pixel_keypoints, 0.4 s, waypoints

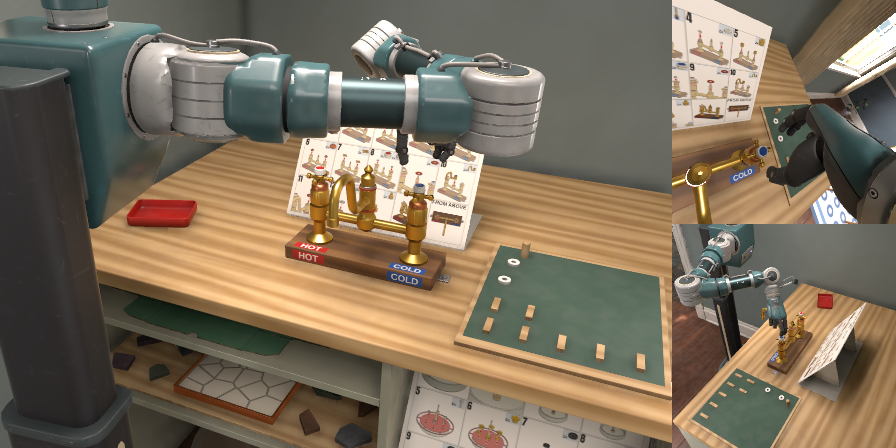R 157 -124 1156, -2 90 43, 92 -15 35, 58, tips 15 10 124, 24 81 126, 6 84 125, -10 40 67, -22 39 60. Base. Camera 1512, 2 -89 -45

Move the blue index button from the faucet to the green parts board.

R587316513566415515597409511t500510500i500494500m501493500r500500499l501500499 B500500500
